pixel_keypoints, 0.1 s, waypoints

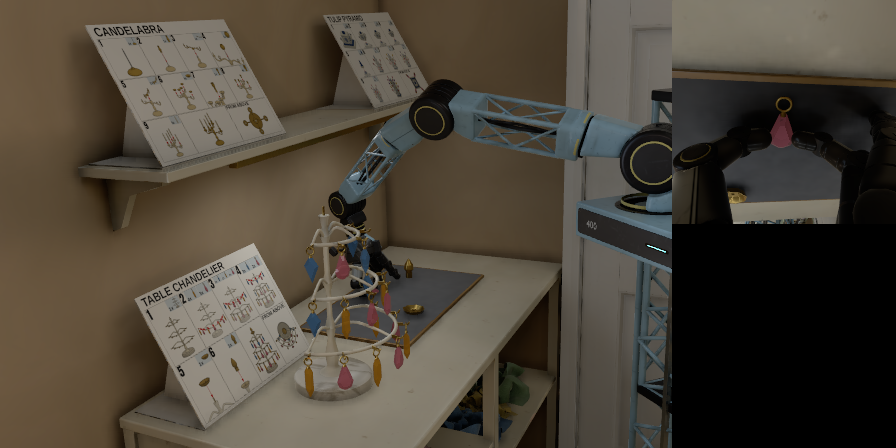R 107 197 2247, 27 94 20, 47 -31 83, 23, tips 0 -27 157, 30 113 166, 0 19 159, -30 113 167. Base. Camera 788, -5 -97 -26

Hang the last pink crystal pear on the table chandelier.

R525536498533596501537591495t500502499i500498501m500496498r500504496 B500500500
